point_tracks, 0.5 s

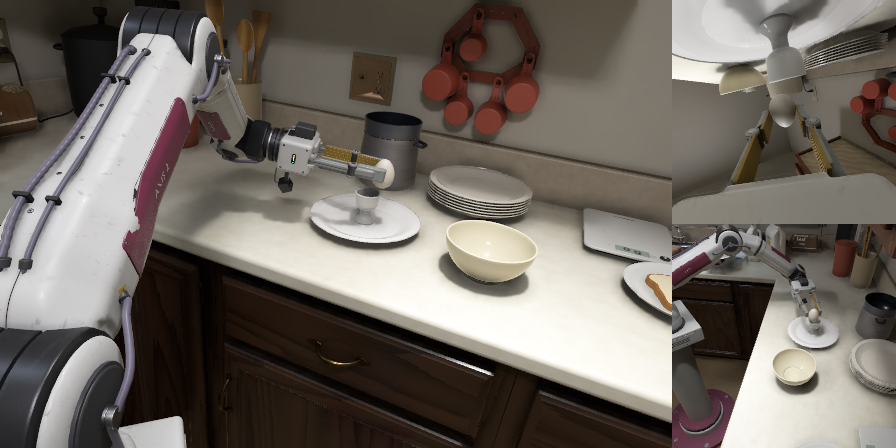R 75 -104 883, 97 24 -1, 12 -45 89, 42. Camera 413, 9 -89 -44
0: (312.8, 153.0, 0.884)
1: (374.0, 173.8, 0.856)
2: (375.4, 162.5, 0.910)

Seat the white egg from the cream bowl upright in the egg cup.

0: (299.4, 160.7, 0.897)
1: (362.3, 173.1, 0.876)
2: (361.0, 163.0, 0.929)
